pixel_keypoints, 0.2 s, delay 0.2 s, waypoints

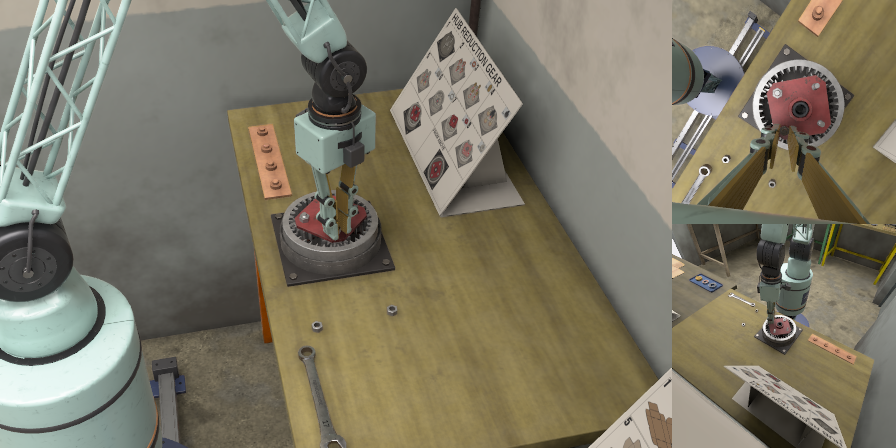R 2 -2 1600, 2 76 65, 78 -42 46, 17. Camera 1938, -1 -76 -65

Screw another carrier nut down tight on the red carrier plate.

R498421500491498505507497495
